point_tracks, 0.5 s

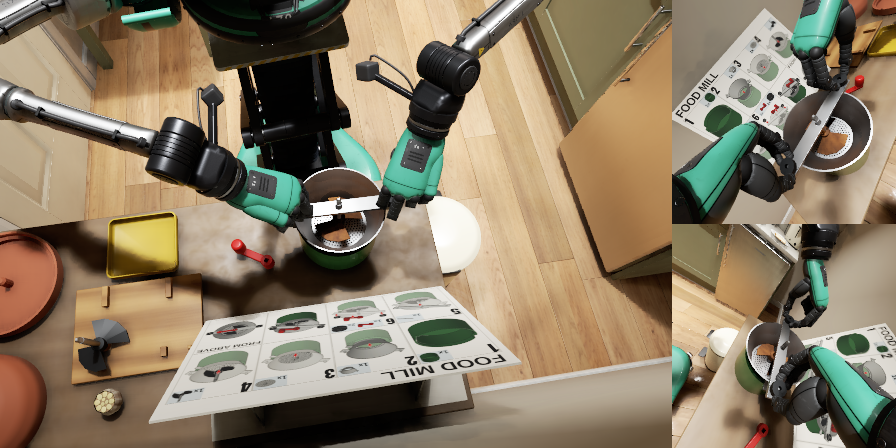R -85 -21 715, -1 36 93, 100 8 -2, 16, tips 16 31 124, 24 64 125, 6 60 123, -10 43 56, -22 41 51. L 93 -45 726, 0 34 94, 34 -88 32, 16, tips 13 -29 124, 25 -61 126, 6 -61 124, -10 -41 56, -22 -41 51. Base. Camera 800, 0 -36 -93
0: (272.5, 175.0, 0.603)
1: (270.4, 208.7, 0.715)
2: (293.0, 210.4, 0.715)
3: (0.016, 0.031, 0.124)
4: (0.024, 0.064, 0.125)
5: (0.006, 0.060, 0.123)
6: (-0.010, 0.043, 0.056)
7: (-0.022, 0.041, 0.051)
10: (403.1, 160.0, 0.613)
11: (396.1, 185.5, 0.731)
12: (389.2, 205.0, 0.720)
13: (0.013, -0.029, 0.124)
14: (0.025, -0.061, 0.126)
15: (0.006, -0.061, 0.124)
16: (-0.010, -0.041, 0.056)
17: (-0.022, -0.041, 0.051)
base: (0.000, 0.000, 0.000)

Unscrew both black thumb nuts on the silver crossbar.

0: (272.3, 175.2, 0.604)
1: (277.3, 215.3, 0.713)
2: (285.6, 205.3, 0.719)
3: (0.018, 0.049, 0.118)
4: (0.022, 0.055, 0.122)
5: (0.006, 0.055, 0.122)
7: (-0.021, 0.041, 0.051)
10: (402.1, 159.5, 0.612)
11: (387.4, 190.6, 0.728)
12: (396.3, 200.3, 0.722)
13: (0.019, -0.050, 0.117)
14: (0.022, -0.051, 0.122)
15: (0.005, -0.056, 0.122)
16: (-0.010, -0.043, 0.056)
17: (-0.021, -0.041, 0.051)
